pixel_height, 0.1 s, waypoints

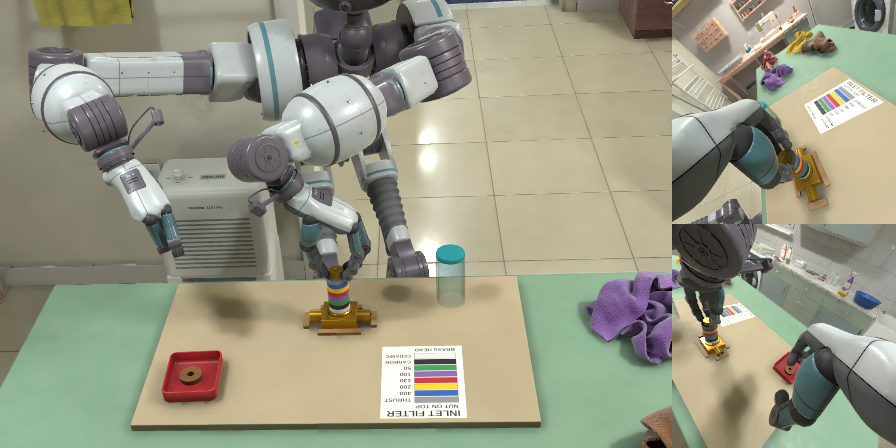R -359 903 1365, 21 97 8, 37 -1 -93, 30, tips 24 24 133, 25 93 135, 8 54 93. L -74 964 1352, 0 100 1, -100 0 -1, 25, tips 21 -34 153, 34 -79 155, 9 -80 155. Camera 1103, -4 54 84, 100 8 0

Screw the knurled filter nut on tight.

R173244201500500499501t500500500i500500500m500500499 L334265142500467499497t500501500i500505500m500503500
